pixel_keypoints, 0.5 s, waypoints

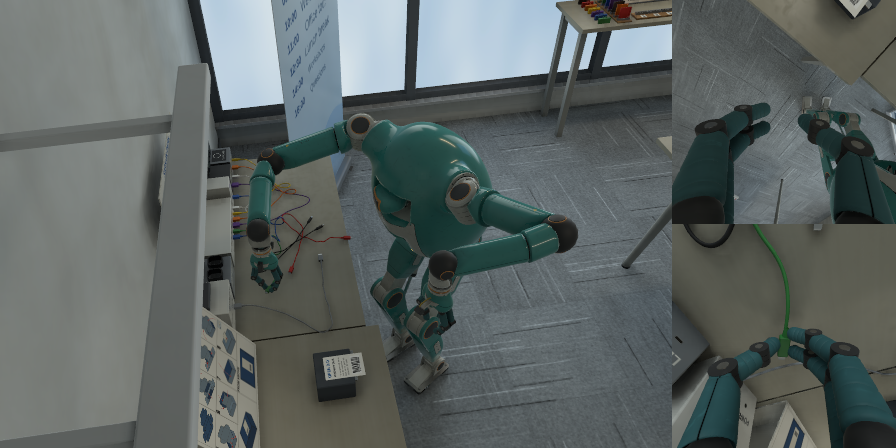R -222 204 1990, 7 78 62, 98 6 -18, 7, tips 0 -13 145, 12 12 146, -12 11 147. L 263 264 1633, 1 70 71, -63 -55 55, 30, tips 0 24 145, 12 -23 146, -12 -23 146. Base. Camera 2312, -5 -73 -69

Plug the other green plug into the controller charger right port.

R415531522417569524420573521t500510497i500494497m500491496 L600603499590636498601652501t500500500i500500500m500499500 B500500500
